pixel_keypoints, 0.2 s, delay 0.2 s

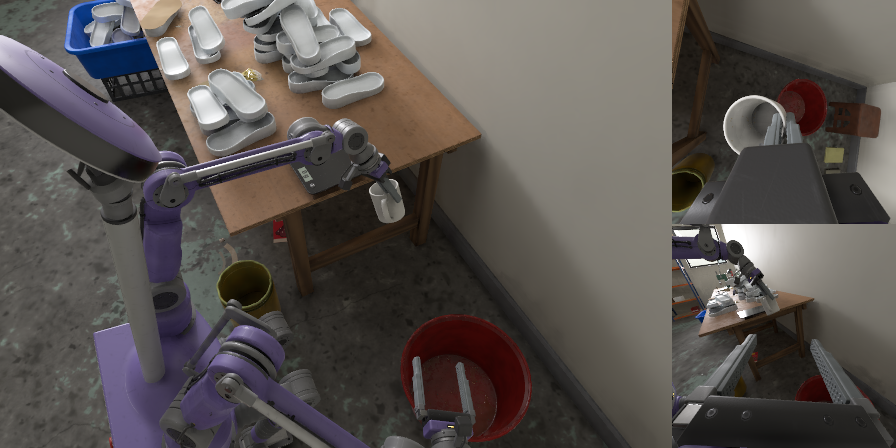R 205 286 954, 2 -70 71, 98 16 13, 80. L 156 -71 1261, 53 55 65, 58 32 -75, 7. Camera 1775, -4 -59 -80

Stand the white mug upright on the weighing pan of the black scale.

R609801500 L520381523538421539533417532
